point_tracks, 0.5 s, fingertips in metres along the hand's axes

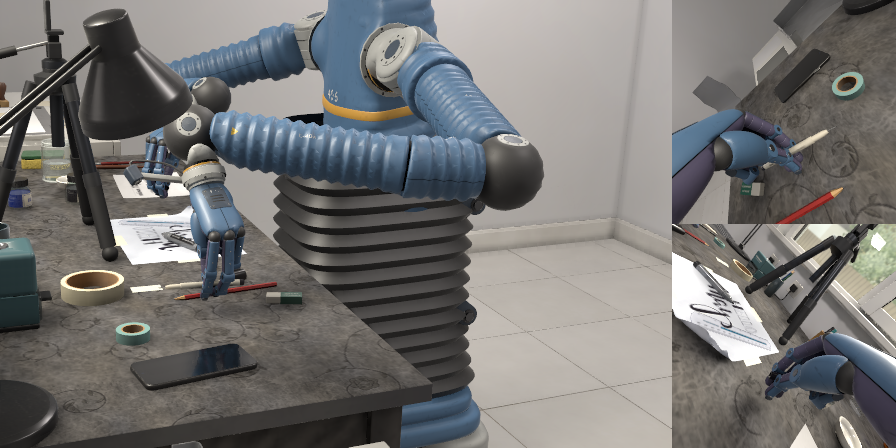R -356 -69 1941, -21 98 4, -57 -9 -82, 0, tips 16 36 144, 25 48 143, 6 42 141, -9 36 57. L -188 95 1414, -6 94 33, -55 -31 78, 0, tips 16 -38 144, 25 -47 144, 7 -45 142, -9 -36 58. Camera 533, 4 -96 -28
0: (173.2, 131.7, 1.935)
1: (164.6, 189.8, 1.949)
2: (157.6, 188.7, 1.932)
3 thumb: (0.016, 0.036, 0.144)
4 index: (0.025, 0.048, 0.143)
5 middle: (0.006, 0.042, 0.141)
6 ring: (-0.009, 0.036, 0.057)
10: (210.2, 210.3, 1.374)
11: (205.6, 284.1, 1.421)
12: (211.5, 289.0, 1.406)
13 thumb: (0.016, -0.038, 0.144)
14 index: (0.025, -0.047, 0.144)
15 middle: (0.007, -0.045, 0.142)
16 ring: (-0.009, -0.036, 0.058)

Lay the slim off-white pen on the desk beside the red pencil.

0: (172.6, 138.8, 1.940)
1: (164.3, 196.7, 1.953)
2: (157.3, 195.7, 1.937)
3 thumb: (0.017, 0.042, 0.143)
4 index: (0.022, 0.038, 0.139)
5 middle: (0.006, 0.040, 0.140)
10: (209.9, 222.1, 1.380)
11: (205.3, 295.2, 1.427)
12: (211.2, 300.2, 1.411)
13 thumb: (0.019, -0.048, 0.143)
14 index: (0.022, -0.038, 0.140)
15 middle: (0.006, -0.040, 0.139)
